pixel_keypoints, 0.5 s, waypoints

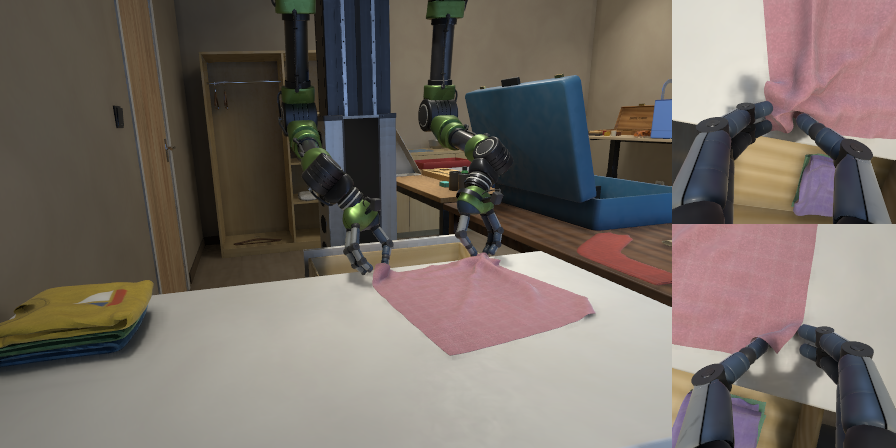R 85 90 940, 24 92 -30, -85 5 -52, 33, tips 0 -26 145, 12 24 148, -12 24 146. L 347 61 1020, 12 99 -7, -95 9 -30, 26, tips 0 22 145, 12 -20 146, -12 -20 146. Base. Camera 1149, -4 -97 -24

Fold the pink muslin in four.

R519479513542550512524553516t500502500i500499499m500498500 L634456507632531505650527506t500501501i500498500m500498501 B500500500
